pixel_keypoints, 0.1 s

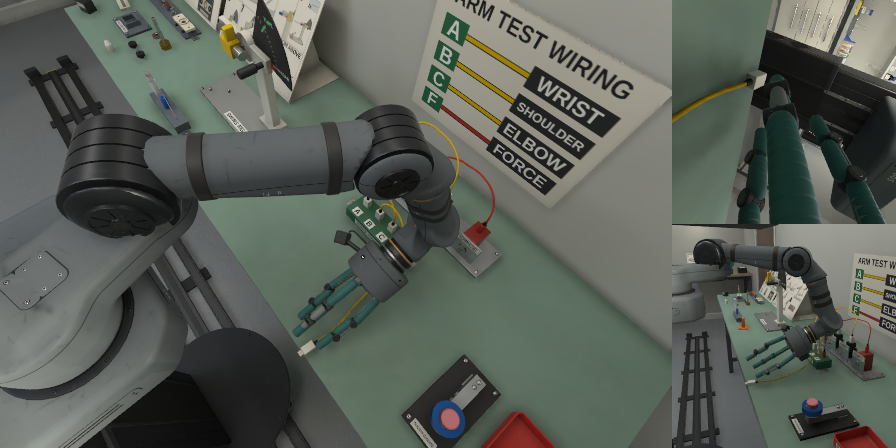R -49 195 631, -74 66 13, 32 51 -80, 60. Base. Camera 706, 1 -49 -87

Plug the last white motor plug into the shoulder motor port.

R520596514468633513479681515 B500500500
